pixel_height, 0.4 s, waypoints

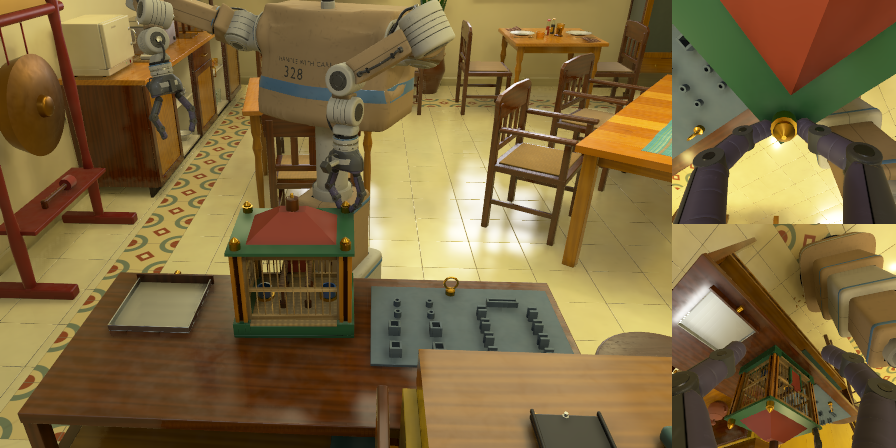R -437 495 1494, 18 97 -17, 69 0 72, 69, tips 0 -43 146, 0 42 147. L 19 605 1245, 1 100 0, -82 1 57, 18, tips 0 18 146, 0 -17 146. Base. Camera 854, 0 47 88, 100 1 0

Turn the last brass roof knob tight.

R177129359500500500501t500500500i500500500 L345204248500594500485t500496499i500506498 B500500500
